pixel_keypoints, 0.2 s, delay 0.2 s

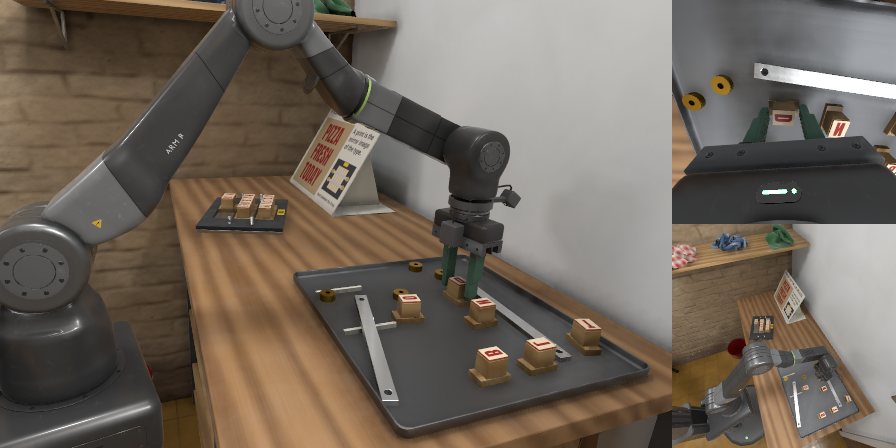R 209 102 794, -5 95 31, 52 29 -80, 43. Base. Camera 365, 5 -95 -31

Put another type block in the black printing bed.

R631486501617583480625590523
